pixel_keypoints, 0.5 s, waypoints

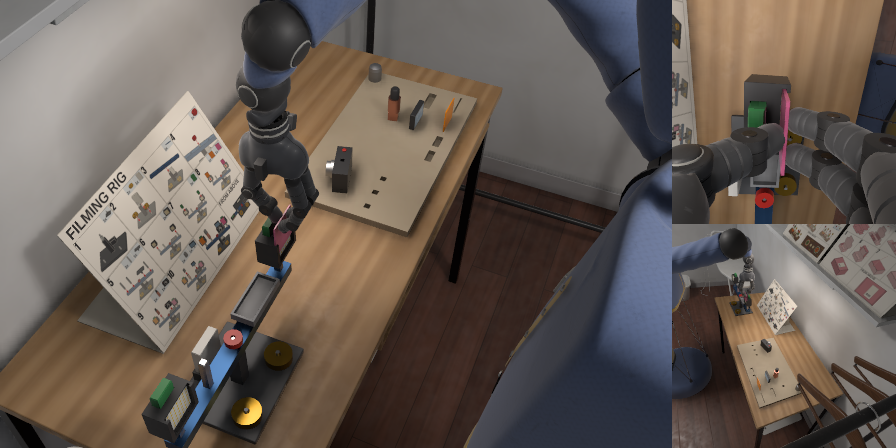R -91 -16 1220, 4 69 72, 93 24 -29, 0, tips 0 -10 176, 15 11 177, -15 11 178. Base. Camera 1156, 0 -68 -73

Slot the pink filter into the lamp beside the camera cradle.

R438399495438478496451483495t500497500i500503500m500502500 B500500500
